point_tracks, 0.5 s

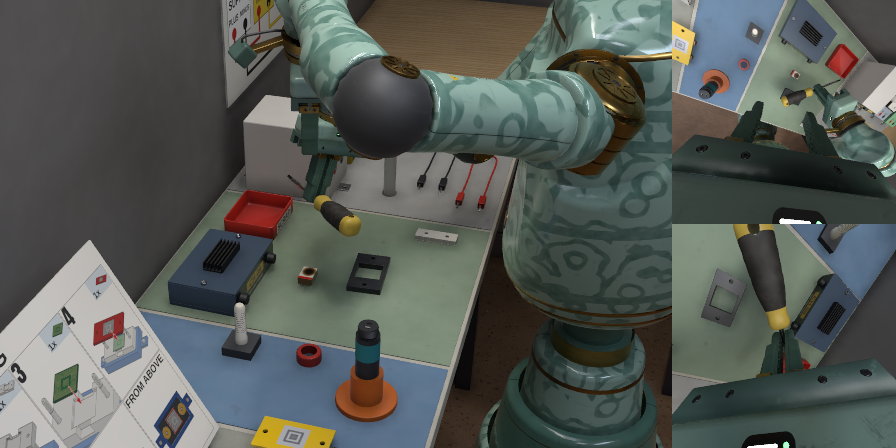R -34 -47 1526, -28 91 32, -81 -5 -58, 5. L -34 -124 1290, -2 70 71, -2 -71 70, 56. Base. Camera 900, 1 -85 -52
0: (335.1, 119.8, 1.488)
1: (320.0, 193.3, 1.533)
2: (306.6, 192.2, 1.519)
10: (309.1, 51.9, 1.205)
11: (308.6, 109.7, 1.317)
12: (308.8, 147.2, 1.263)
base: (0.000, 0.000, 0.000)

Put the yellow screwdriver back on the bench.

0: (351.9, 184.8, 1.440)
1: (353.0, 255.0, 1.501)
2: (346.0, 260.1, 1.485)
10: (326.1, 46.8, 1.189)
11: (324.7, 122.8, 1.285)
12: (325.8, 150.1, 1.220)
